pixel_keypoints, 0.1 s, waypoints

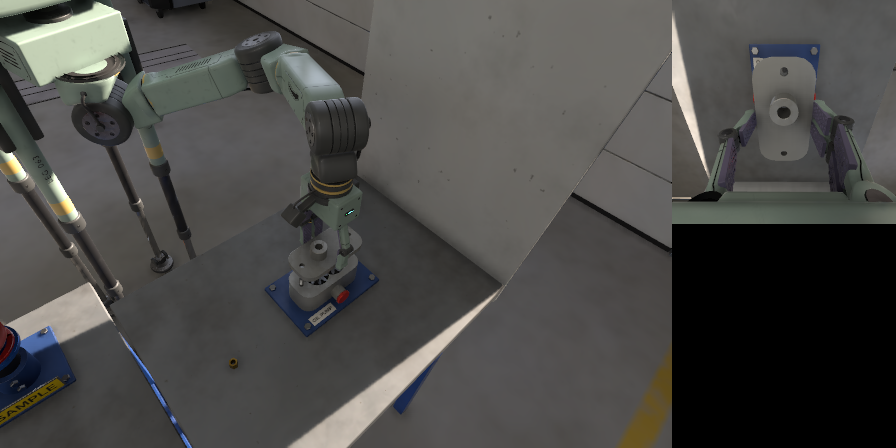R -17 39 685, -7 67 74, -67 -58 46, 68. Base. Camera 1501, 7 -67 -74

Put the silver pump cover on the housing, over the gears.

R493459502504552506475514498 B500500500
